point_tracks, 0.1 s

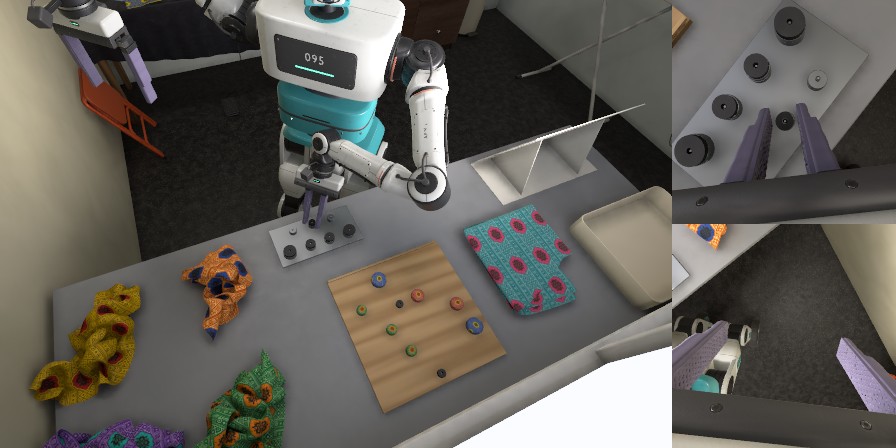R -466 -298 779, -4 52 85, -94 -31 14, 128. L -73 -8 1077, -19 80 58, -93 -33 15, 29. Base. Camera 954, 5 -52 -85
0: (92.0, 32.6, 0.677)
1: (150.9, 95.1, 0.769)
2: (92.7, 77.7, 0.790)
10: (317.0, 186.4, 1.008)
11: (303.3, 217.8, 1.081)
12: (318.3, 223.1, 1.073)
base: (0.000, 0.000, 0.000)

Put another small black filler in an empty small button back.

0: (92.0, 32.4, 0.677)
1: (150.9, 94.9, 0.769)
2: (92.8, 77.5, 0.790)
10: (317.1, 185.1, 1.003)
11: (302.4, 216.4, 1.076)
12: (319.1, 222.3, 1.068)
